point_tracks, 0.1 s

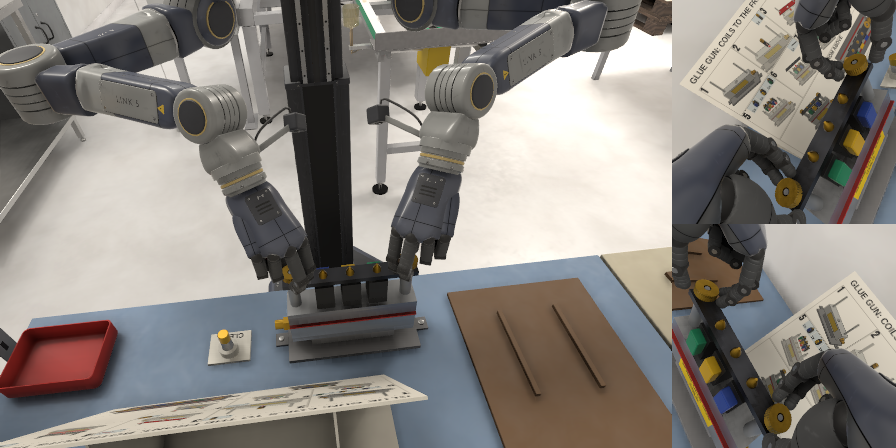R -66 67 591, 5 72 69, 59 54 -60, 30, tips 15 24 124, 23 70 126, 6 70 125, -10 40 64, -21 39 59. L 106 48 601, 5 72 70, 43 -64 63, 31, tips 15 -24 124, 24 -70 126, 6 -70 125, -10 -39 64, -21 -39 59. Base. Camera 1483, -4 -72 -69
0: (277.1, 206.8, 0.508)
1: (280.2, 259.2, 0.606)
2: (298.5, 280.5, 0.576)
3: (0.015, 0.024, 0.124)
4: (0.023, 0.070, 0.126)
5: (0.006, 0.070, 0.125)
6: (-0.010, 0.040, 0.064)
7: (-0.021, 0.039, 0.059)
10: (414.3, 192.9, 0.517)
11: (413.0, 244.3, 0.617)
12: (401.7, 268.5, 0.585)
13: (0.015, -0.024, 0.124)
14: (0.024, -0.070, 0.126)
15: (0.006, -0.070, 0.125)
16: (-0.010, -0.039, 0.064)
17: (-0.021, -0.039, 0.059)
base: (0.000, 0.000, 0.000)

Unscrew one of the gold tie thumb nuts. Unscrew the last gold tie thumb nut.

0: (277.6, 207.2, 0.508)
1: (285.6, 257.5, 0.608)
2: (293.7, 283.0, 0.573)
4: (0.024, 0.070, 0.126)
5: (0.006, 0.069, 0.125)
6: (-0.010, 0.040, 0.066)
10: (415.0, 192.8, 0.516)
11: (418.3, 247.2, 0.611)
12: (397.1, 266.9, 0.586)
14: (0.025, -0.069, 0.126)
15: (0.006, -0.069, 0.125)
16: (-0.010, -0.040, 0.065)
